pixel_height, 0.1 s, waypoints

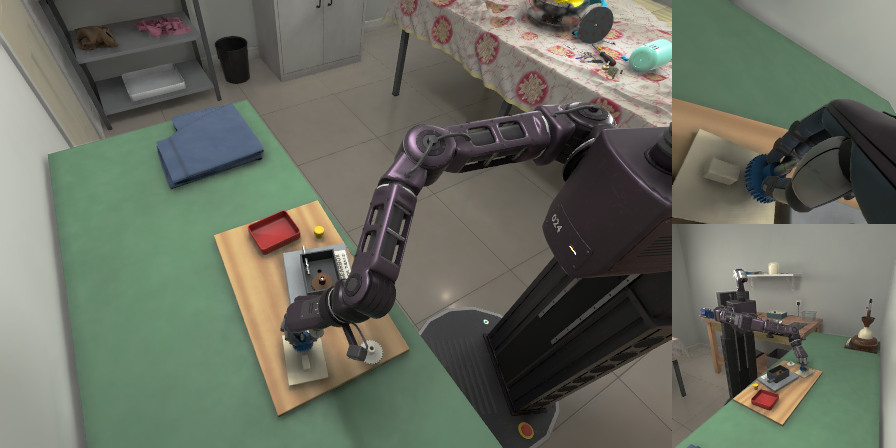R -44 666 272, -5 100 1, -99 -5 10, 9, tips 13 28 104, 20 50 105, 6 51 105, -8 34 48, -18 34 43. Camera 738, 2 77 63, 100 -3 0

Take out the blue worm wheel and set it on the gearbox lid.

R302338068499499500491t502514495i498492497m499492496r500500500l500500500
